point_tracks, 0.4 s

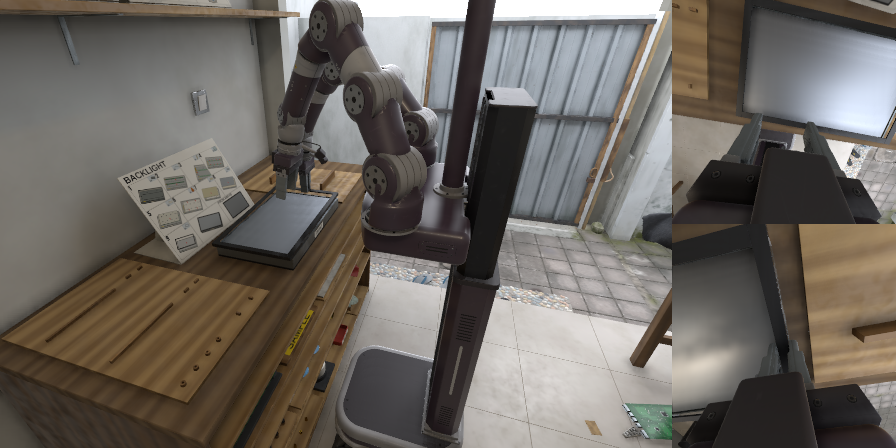R -120 -142 1390, 1 87 50, 32 -48 82, 16. L -148 -101 1045, -14 83 53, 31 -47 82, 60. Base. Camera 637, -1 -87 -50
0: (302.9, 158.0, 1.330)
1: (303.0, 188.9, 1.375)
2: (306.5, 185.4, 1.405)
10: (288.4, 151.0, 0.981)
11: (291.0, 183.9, 1.078)
12: (279.4, 194.5, 1.012)
base: (0.000, 0.000, 0.000)

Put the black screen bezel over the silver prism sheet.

0: (304.3, 159.7, 1.338)
1: (304.7, 189.6, 1.390)
2: (306.6, 187.6, 1.406)
